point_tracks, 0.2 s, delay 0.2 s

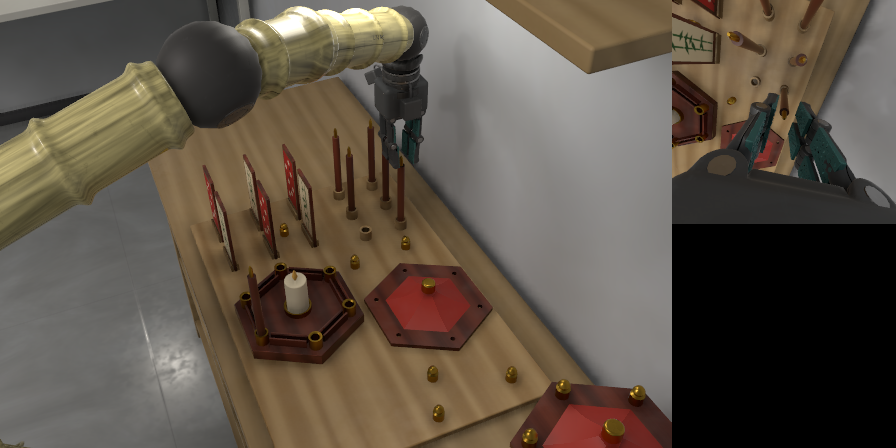R 118 -133 1353, 5 76 64, 93 -27 25, 26. Base. Camera 974, -5 -76 -65
0: (399.9, 92.1, 1.276)
1: (388.2, 153.0, 1.347)
2: (410.9, 146.8, 1.358)
base: (0.000, 0.000, 0.000)

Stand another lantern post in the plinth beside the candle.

0: (399.9, 118.2, 1.309)
1: (388.5, 176.3, 1.380)
2: (410.6, 169.9, 1.392)
